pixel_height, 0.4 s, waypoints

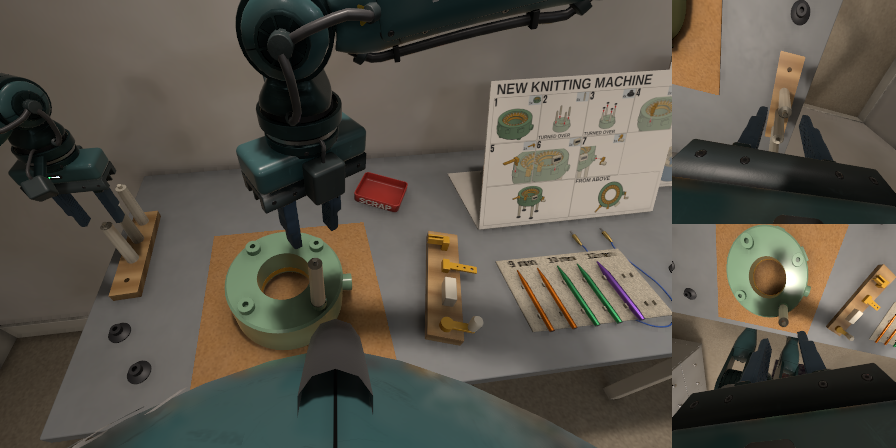R -27 286 245, 2 100 -2, 83 0 56, 38. L -404 412 377, 0 100 -1, -99 -1 -17, 45. Base. Head 0 49. Camera 551, 0 75 66, 100 0 0

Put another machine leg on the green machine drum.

R311226263500500500500 L103220126500498499493
